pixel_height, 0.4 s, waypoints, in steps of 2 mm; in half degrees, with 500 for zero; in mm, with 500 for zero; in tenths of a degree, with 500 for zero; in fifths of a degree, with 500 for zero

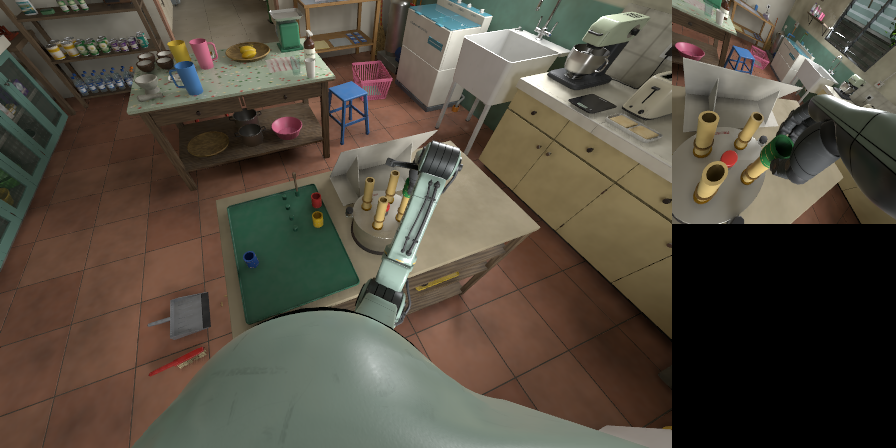R 242 567 568, -2 99 12, 39 -10 92, 33, tips 20 30 149, 31 83 150, 8 81 149, -14 51 67. Base. Head -9 54. Camera 1653, 0 81 59, 100 0 0

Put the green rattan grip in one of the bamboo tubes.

R410188529491500503485t503530491i498482495m500488496r500500500 B500500500 E500500
